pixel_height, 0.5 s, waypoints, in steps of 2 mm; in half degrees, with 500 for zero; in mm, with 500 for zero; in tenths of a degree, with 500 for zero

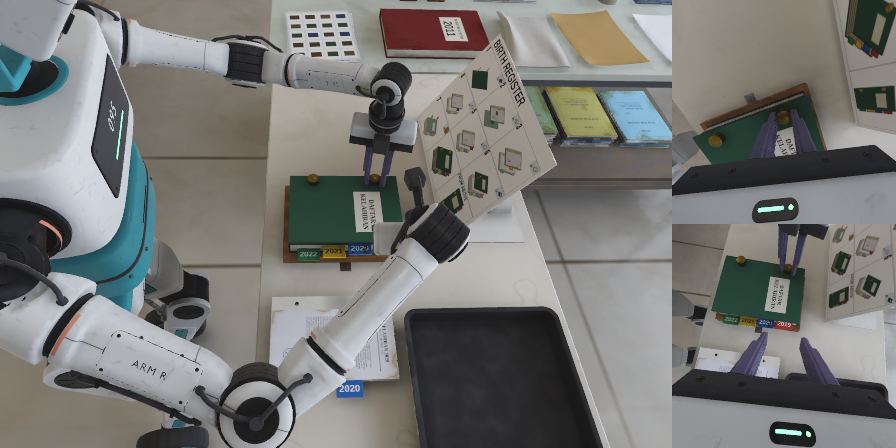R 144 695 454, -2 87 50, 100 0 4, 60. L 124 787 689, 0 100 0, 98 0 -18, 25. Base. Camera 1656, 4 81 58, 100 -5 0

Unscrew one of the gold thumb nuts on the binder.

R397243480 L374176435501391499515 B500500500
